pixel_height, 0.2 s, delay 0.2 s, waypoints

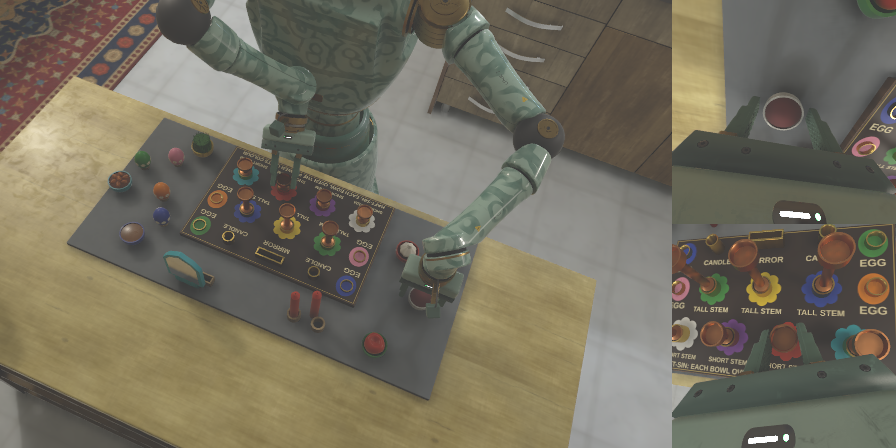R -20 1036 724, -8 78 -63, -99 0 12, 34. L 278 1059 464, 0 100 0, -93 0 38, 65. Base. Camera 1096, 8 86 51, 100 -9 0

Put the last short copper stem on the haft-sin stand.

R283181060500500500524 L419297036501500499488 B500499500
